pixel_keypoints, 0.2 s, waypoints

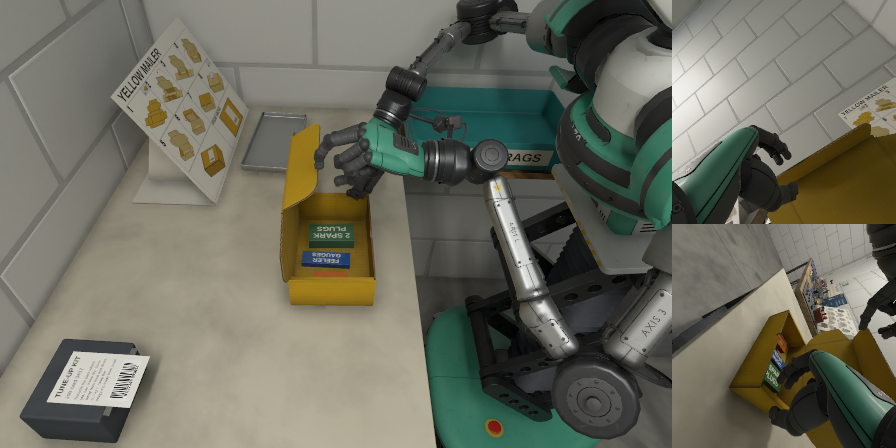R 41 -79 912, -49 61 62, -12 66 -74, 32, tips 15 23 124, 23 70 125, 6 70 126, -10 40 66, -22 39 59. L -5 -84 678, -80 38 46, 60 57 56, 32, tips 15 -23 125, 24 -70 126, 6 -70 125, -10 -41 66, -21 -39 59. Base. Camera 670, 2 -72 -69

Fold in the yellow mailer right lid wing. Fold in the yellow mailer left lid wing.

R540355495517417499509436491t500500500i500499500m500500500r500500500l500500500 L548385431501457469473431465t500500500i499500500r500500500l499500500 B500500500
